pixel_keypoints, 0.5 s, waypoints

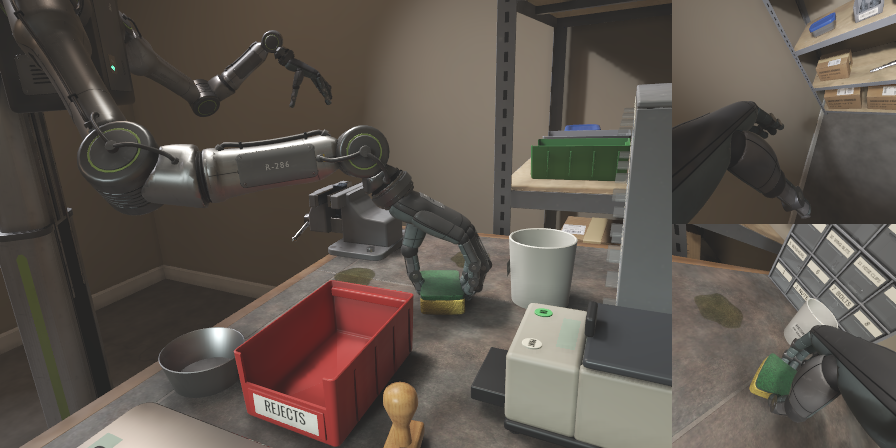R 167 94 734, 8 96 28, 99 -5 -12, 47, tips 19 25 147, 25 89 149, 5 91 148, -15 89 145, -33 90 130. L -94 -449 1717, 7 96 28, -97 14 -20, 114, tips 18 13 147, 25 -124 148, 5 -124 149, -15 -125 145, -33 -123 122. Camera 337, -8 -96 -28

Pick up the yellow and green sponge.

R603478500588589498620587501t499505500i500495500m500494500r500493500l500495500 L471266500456319500491315500
